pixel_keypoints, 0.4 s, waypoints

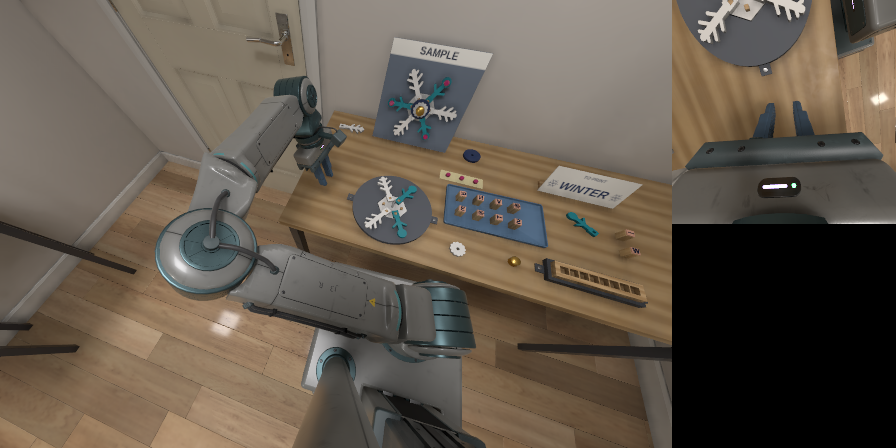R -29 -133 633, 24 55 80, -47 79 -40, 25. Base. Head 14 63. Camera 1407, 0 -45 -89

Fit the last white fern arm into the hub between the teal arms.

R476372508494414512487435505 B500500500
